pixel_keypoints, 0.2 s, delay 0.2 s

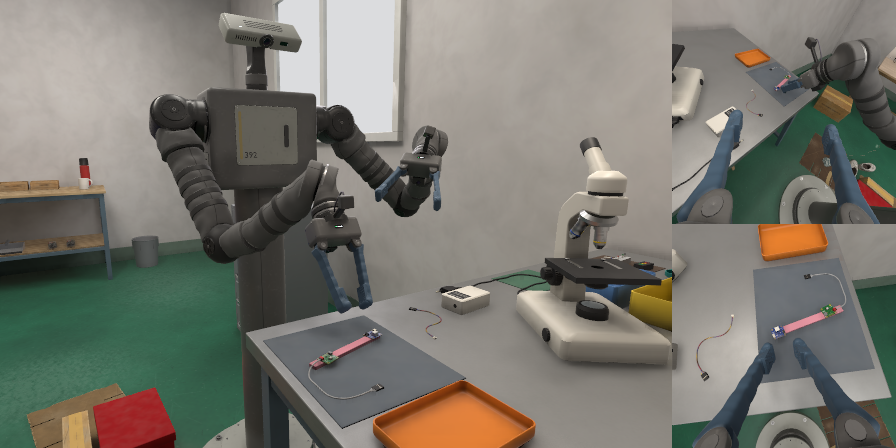R 33 140 741, 27 89 -37, -85 4 -52, 30. L 167 -59 966, -36 65 -67, -93 -17 34, 124. Camera 1150, 0 -98 -19

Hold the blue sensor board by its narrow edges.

R487532578517600535493605545 L566419430540477407604484471
